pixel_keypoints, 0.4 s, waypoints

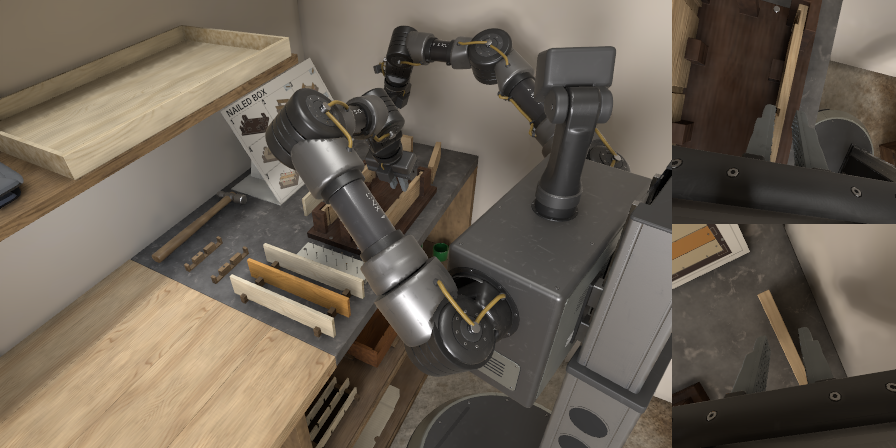R 164 -331 1495, -7 56 83, 68 -58 45, 31. L 157 -98 1181, 30 48 83, 85 27 -46, 20. Base. Camera 1589, -9 -78 -62

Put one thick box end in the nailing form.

R550301519539352515547339518 L552397500 B500500500
